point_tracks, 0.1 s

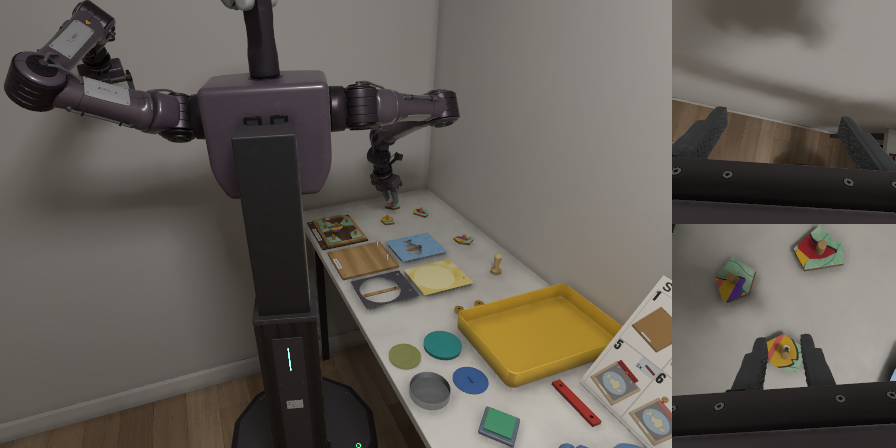R 211 -96 1718, 29 68 67, 70 32 -63, 32. L -662 -372 1329, -15 48 86, 89 -31 33, 110. Base. Camera 1668, -4 -87 -48
0: (383.4, 174.3, 1.637)
1: (385.1, 196.1, 1.734)
2: (395.7, 199.9, 1.701)
10: (98.6, 65.5, 1.225)
11: (133.8, 92.5, 1.350)
12: (87.3, 102.1, 1.308)
base: (0.000, 0.000, 0.000)

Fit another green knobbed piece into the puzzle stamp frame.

0: (394.7, 171.7, 1.654)
1: (397.8, 193.5, 1.749)
2: (407.3, 197.9, 1.712)
10: (98.9, 65.4, 1.225)
11: (134.0, 92.5, 1.350)
12: (87.5, 102.0, 1.308)
